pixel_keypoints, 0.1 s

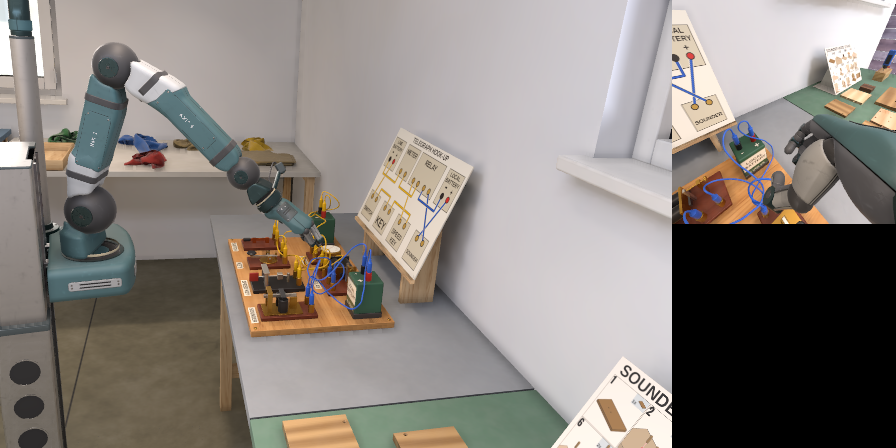R -63 40 1472, 30 58 76, 69 41 -59, 19, tips 17 23 106, 17 70 108, 6 44 74. Base. Camera 755, 7 -94 -33

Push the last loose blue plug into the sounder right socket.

done
